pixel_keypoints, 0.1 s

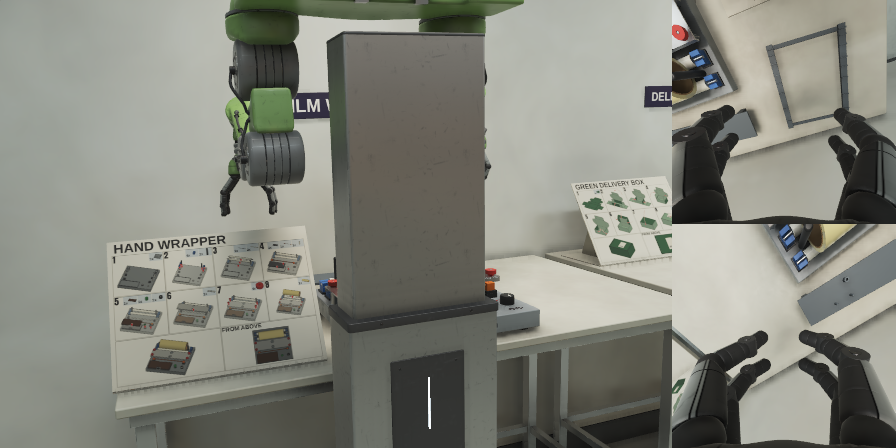R 407 -130 1683, 4 99 15, -96 0 29, 34, tips 19 -25 147, 18 25 147, -18 25 146, -18 -25 146. L -232 -38 1494, 4 99 15, -100 4 6, 111, tips 18 64 147, 18 -64 147, -18 -64 147, -18 64 147. Base. Camera 462, -4 -99 -15

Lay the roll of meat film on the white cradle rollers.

R632375500644434499623435501i500500500m500500500r500500500 L390405497367475489419470504i500500500m500499500r500500500 B500500500
